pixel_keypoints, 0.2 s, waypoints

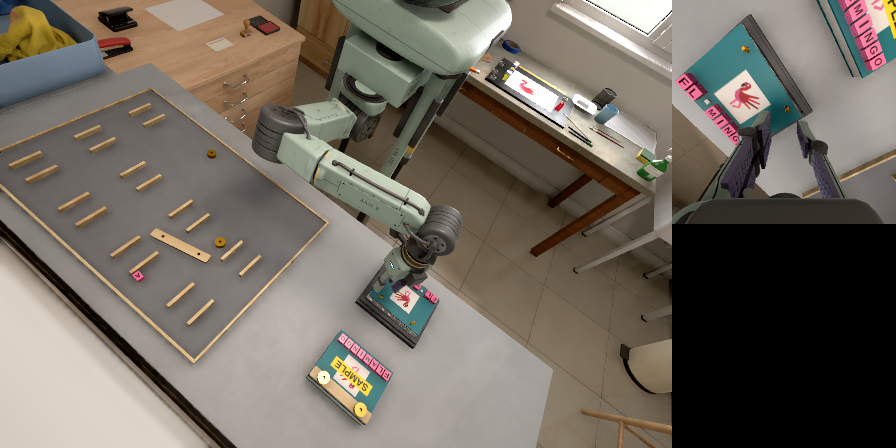R 122 142 786, -26 53 81, -91 14 -38, 33. Base. Camera 1554, 26 -54 -80

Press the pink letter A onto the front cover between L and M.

R546551482537586480516585488 B500500500
